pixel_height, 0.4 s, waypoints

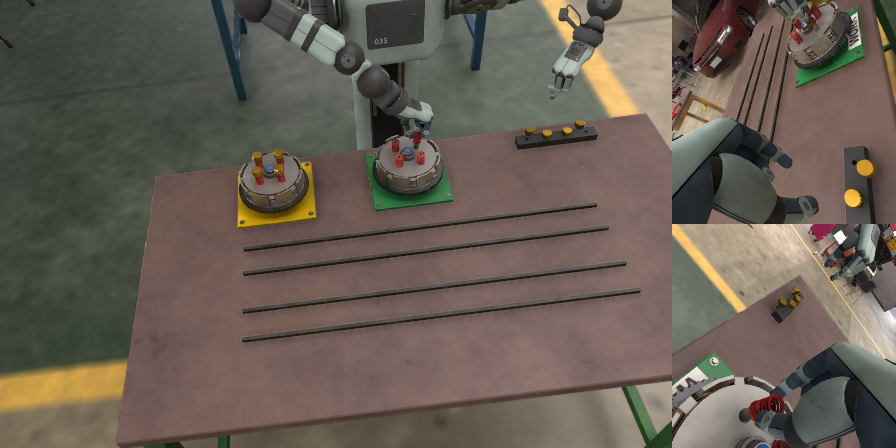R 110 930 1010, 2 100 1, 100 -2 9, 6, tips 13 25 104, 13 50 106, 6 38 53, -9 36 47. L 444 892 1087, 0 100 0, 68 0 73, 20, tips 13 -17 105, 13 -62 105, 5 -36 62, -8 -34 55. Base. Camera 1052, -7 78 63, 100 9 0

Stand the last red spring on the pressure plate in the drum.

R417136112500500500494t502513496i502487496m500500500r500499501 L557089159500500499499t500500500i500500500m500500499r500500499 B500500500
